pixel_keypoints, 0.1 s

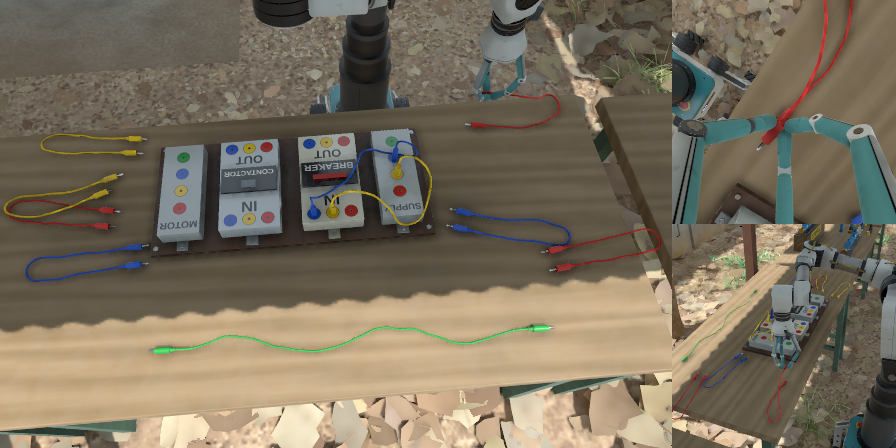R 331 -279 991, 15 35 92, 17 91 -37, 6, tips 0 -16 199, 6 4 198, -5 3 198. Base. Camera 876, -2 -44 -90

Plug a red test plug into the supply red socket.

R648279433648317439653328442t500516495i486488492m511489494 B500500500
